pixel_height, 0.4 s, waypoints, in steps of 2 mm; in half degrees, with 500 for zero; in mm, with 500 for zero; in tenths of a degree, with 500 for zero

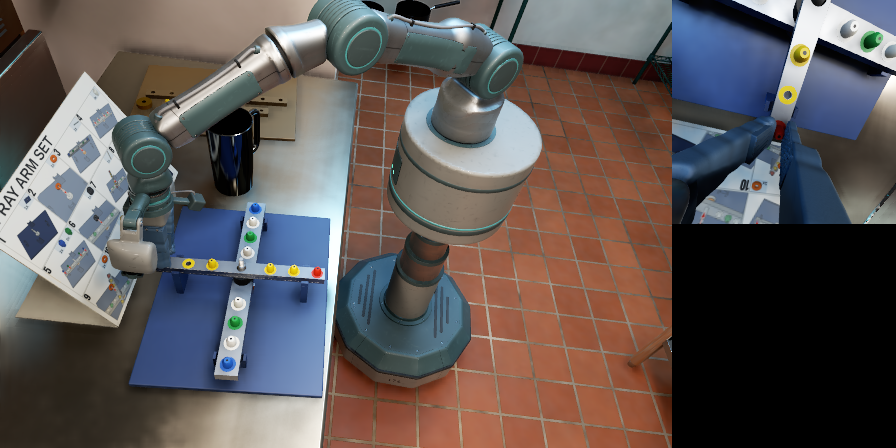R -249 776 544, -1 99 -14, -2 -14 -99, 12. Base. Camera 1777, 7 76 64, 100 -10 0

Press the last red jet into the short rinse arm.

R162260498500500500491 B500500500
